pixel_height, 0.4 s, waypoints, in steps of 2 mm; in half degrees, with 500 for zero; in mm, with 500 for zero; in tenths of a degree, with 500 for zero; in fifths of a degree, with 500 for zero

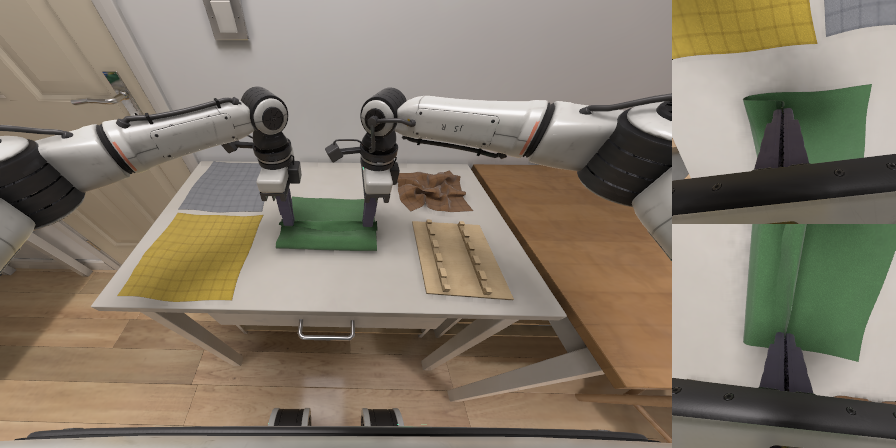R 79 409 380, 0 100 0, 2 0 100, 2. L -118 409 384, 0 100 0, 2 0 100, 2. Base. Head 0 48. Camera 1260, 0 74 67, 100 0 0

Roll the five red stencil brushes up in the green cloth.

R366223418500500500499 L289222418500500500498 B500500500
